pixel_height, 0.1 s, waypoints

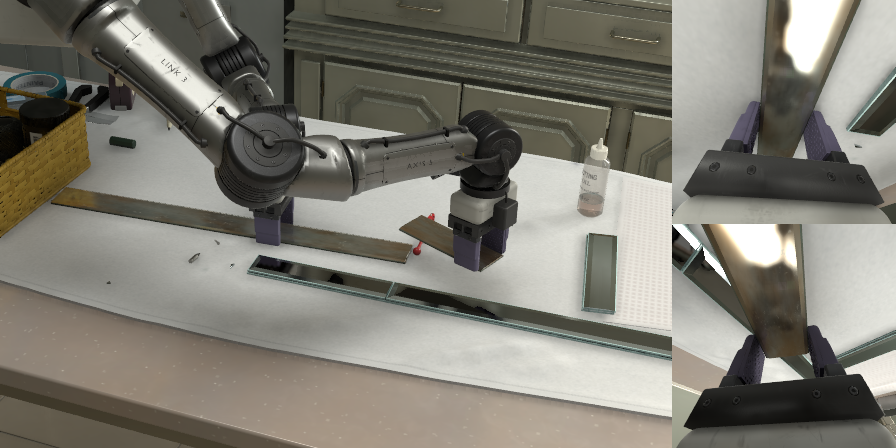R 229 870 1365, 3 100 -2, 67 0 74, 55. L -76 934 1526, 1 100 0, -27 0 -96, 56. Camera 950, 1 52 85, 100 -2 0

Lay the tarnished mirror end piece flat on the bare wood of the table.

R473256089499528500490 L274225017500499499490
